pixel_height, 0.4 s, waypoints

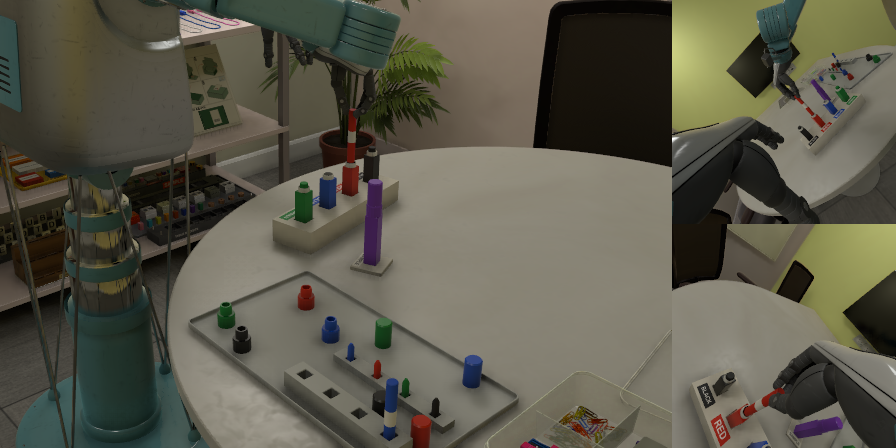R 42 526 1536, 3 100 1, 97 -2 -23, 7, tips 16 36 124, 21 58 126, 4 57 125. L -97 513 1802, 19 97 -17, -71 26 66, 96, tips 15 12 123, 21 -106 124, 4 -106 125. Base. Camera 747, 1 45 89, 100 -2 0

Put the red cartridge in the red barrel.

R351112212500500500493t501510497i499493498m500497498 B500500500
